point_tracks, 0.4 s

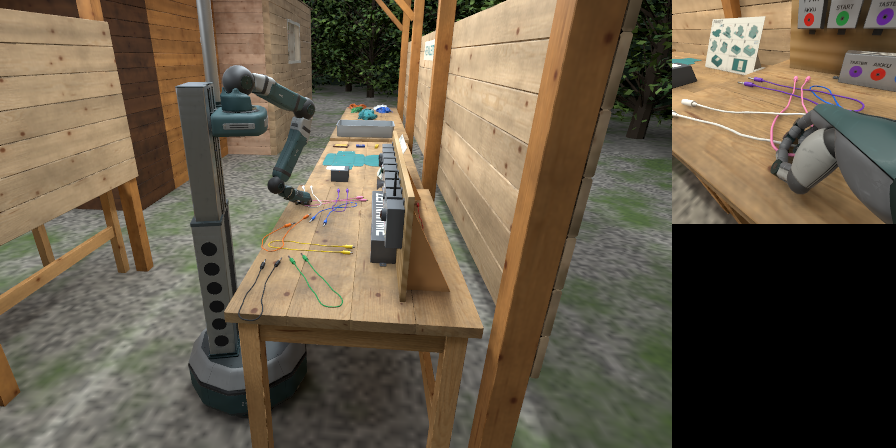R -164 -94 1923, -6 45 89, 100 -3 8, 0, tips 19 41 106, 20 54 108, 6 44 71. Base. Camera 1509, 1 -92 -39
0: (301.2, 191.0, 1.816)
1: (299.6, 203.9, 1.922)
2: (303.7, 203.7, 1.924)
3: (0.019, 0.041, 0.106)
4: (0.020, 0.054, 0.108)
5: (0.006, 0.044, 0.071)
base: (0.000, 0.000, 0.000)

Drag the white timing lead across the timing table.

0: (301.4, 190.3, 1.815)
1: (299.7, 203.1, 1.921)
2: (303.8, 203.0, 1.923)
3: (0.019, 0.052, 0.099)
4: (0.021, 0.044, 0.102)
5: (0.006, 0.044, 0.067)
